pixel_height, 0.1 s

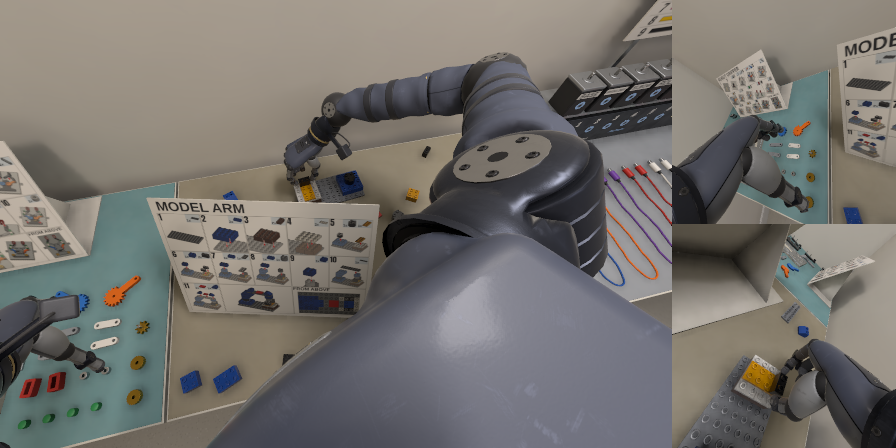R -91 628 477, 0 100 0, -95 0 -32, 21, tips 14 21 124, 15 70 125, 6 45 62, -10 43 56, -22 42 51. L -379 437 50, 0 100 0, 72 0 -69, 96, tips 15 12 123, 21 -106 124, 4 -106 125, -13 -107 122, -28 -104 102. Base. Head -46 62. Camera 686, 0 88 47, 100 0 0

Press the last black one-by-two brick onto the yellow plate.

R302179058500500500505t500497500i500506500m500498507r500499503l500499503 L077333250 B500500500
